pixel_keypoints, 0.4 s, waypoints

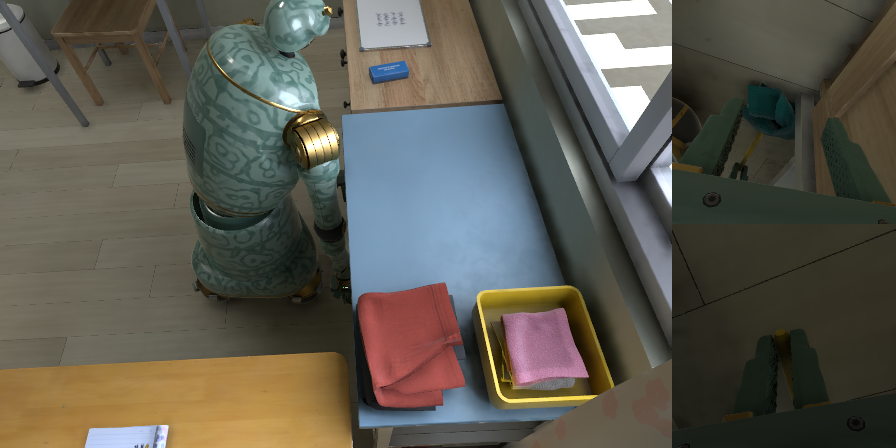R 47 291 1746, 10 74 67, -99 -1 16, 12. L 0 -94 1842, 17 81 57, 97 -22 2, 60. Base. Camera 1695, -6 -55 -83

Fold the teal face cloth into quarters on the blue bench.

R509574506513606506509606505 B500500500
